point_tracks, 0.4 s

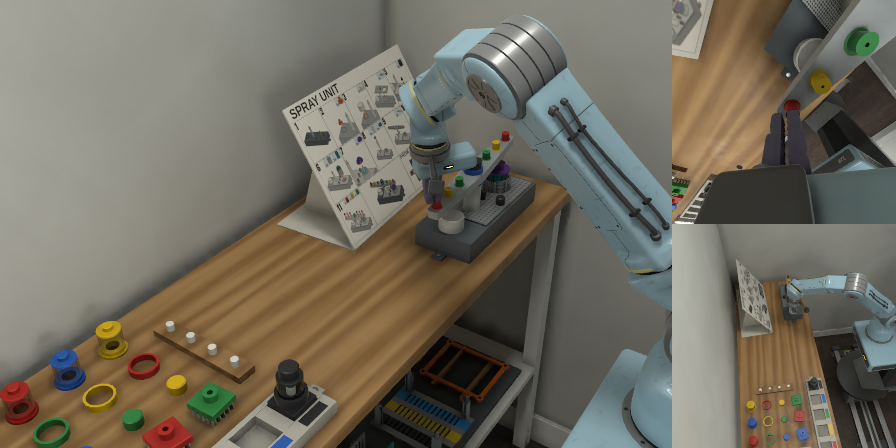R 171 -50 1317, 11 78 62, 97 -23 11, 4. Base. Camera 807, -4 -85 -53
0: (428.5, 137.7, 1.242)
1: (424.2, 196.3, 1.315)
2: (437.1, 193.3, 1.318)
base: (0.000, 0.000, 0.000)

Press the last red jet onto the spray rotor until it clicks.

0: (431.5, 133.2, 1.249)
1: (424.2, 194.4, 1.315)
2: (438.5, 191.7, 1.319)
